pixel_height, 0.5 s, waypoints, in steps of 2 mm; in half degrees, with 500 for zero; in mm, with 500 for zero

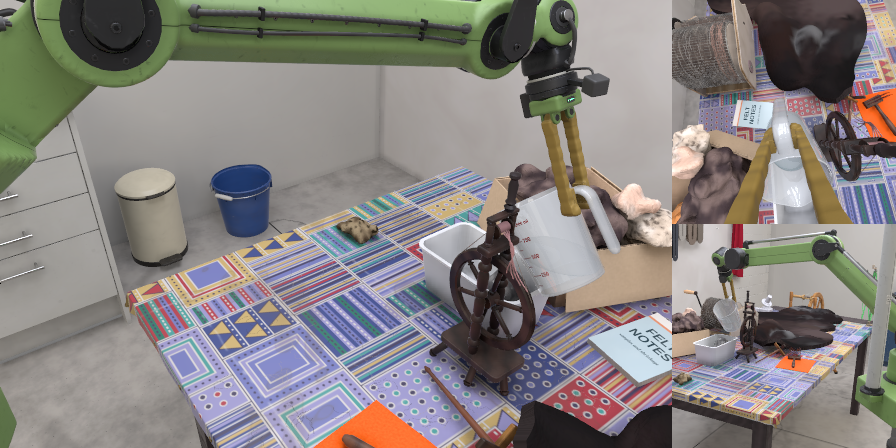R 340 428 723, 26 90 -35, -78 -2 -63, 18. Camera 1494, -1 53 84, 100 2 0

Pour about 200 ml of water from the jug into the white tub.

R567205527484500488482
